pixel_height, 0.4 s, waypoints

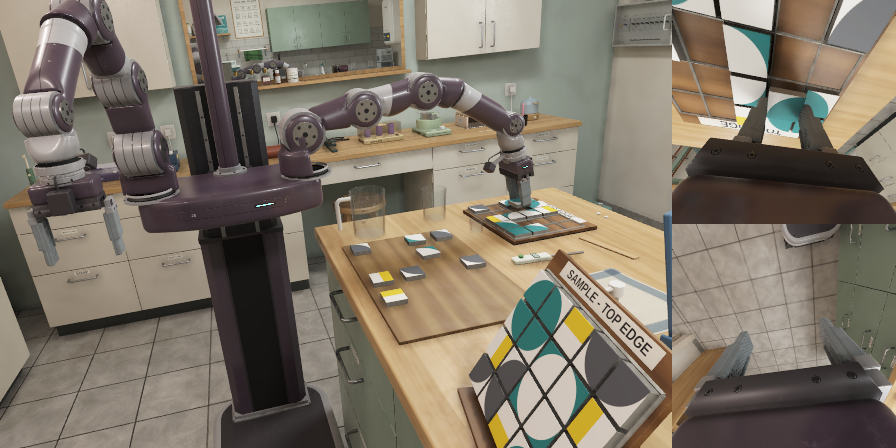R -444 283 722, 0 100 0, 97 0 22, 94. L 491 464 1308, 20 98 5, -24 0 97, 45. Base. Camera 515, -3 35 93, 100 9 0

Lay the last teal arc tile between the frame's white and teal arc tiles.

R085250232500500500500 L519201040500500500494 B500500500
